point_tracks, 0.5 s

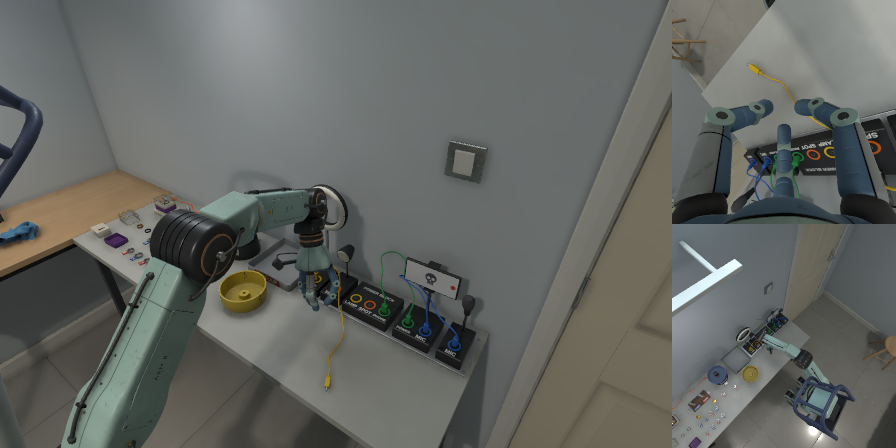R -45 196 939, 9 98 18, 20 -19 96, 29, tips 0 -23 146, 20 11 147, -19 11 147. Base. Camera 818, -1 -84 -54
0: (312.2, 255.0, 0.918)
1: (314.6, 304.7, 0.916)
2: (319.4, 297.1, 0.963)
3: (0.000, -0.023, 0.146)
4: (0.020, 0.011, 0.147)
5: (-0.019, 0.011, 0.147)
base: (0.000, 0.000, 0.000)

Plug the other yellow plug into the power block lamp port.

0: (335.8, 285.7, 0.934)
1: (329.8, 336.1, 0.888)
2: (332.3, 334.2, 0.935)
4: (0.019, 0.011, 0.147)
